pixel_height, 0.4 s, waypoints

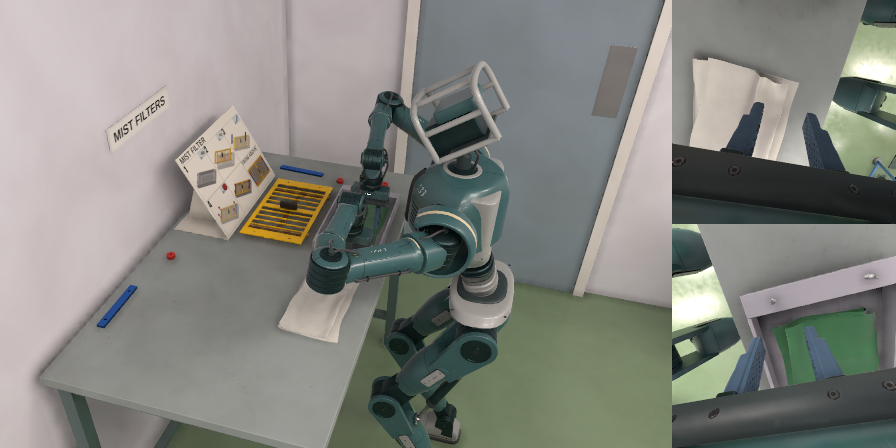R 117 1067 1548, -4 99 -10, -96 -1 29, 44. L 64 1072 1359, 3 99 11, 96 0 -29, 44. Base. Camera 1171, 1 57 82, 100 -2 0

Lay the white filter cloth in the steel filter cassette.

R351250103500501501500 L332295098500501499500 B500500500
